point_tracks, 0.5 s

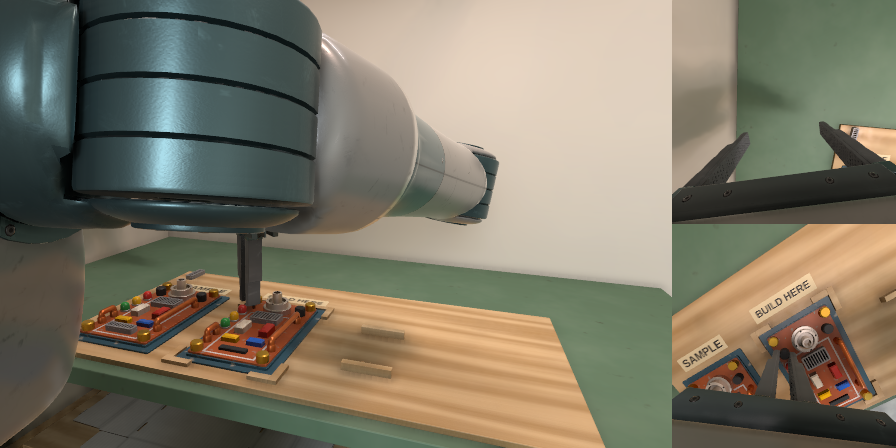R -152 126 776, -3 98 20, 56 18 -81, 16. L -480 -5 1033, -3 98 20, 100 4 -5, 128. Base. Camera 328, 3 -98 -20
0: (248.1, 228.1, 0.752)
1: (244.8, 291.4, 0.791)
2: (253.1, 297.9, 0.761)
10: (126.5, 169.7, 1.009)
11: (161.1, 222.2, 1.030)
12: (99.5, 220.0, 1.036)
base: (0.000, 0.000, 0.000)

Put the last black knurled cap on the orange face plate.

0: (248.2, 231.1, 0.752)
1: (246.7, 295.6, 0.785)
2: (251.3, 299.3, 0.769)
10: (126.6, 169.7, 1.008)
11: (161.2, 222.1, 1.029)
12: (99.5, 219.9, 1.036)
